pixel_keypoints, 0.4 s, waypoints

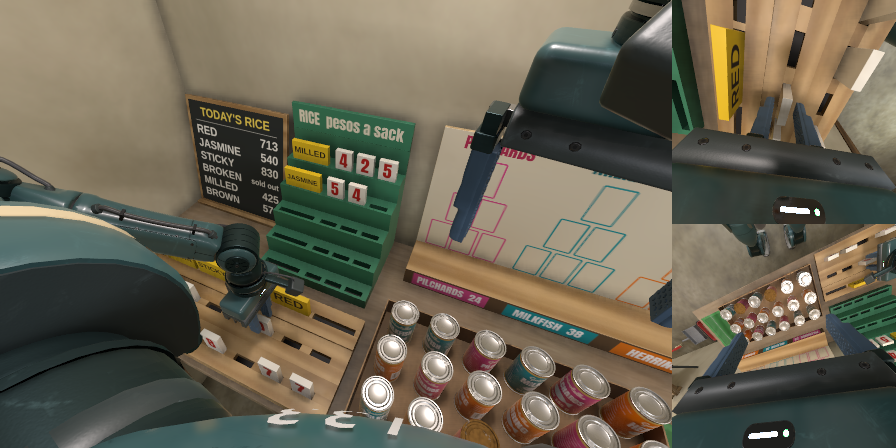R 144 22 201, 0 73 68, -83 -38 41, 110. L -150 190 616, 0 73 68, -42 62 -67, 28. Base. Head 34 43. Camera 624, 0 -73 -68

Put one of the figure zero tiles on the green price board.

R861244501 L413586500421648512428632489 B500500500 E500500
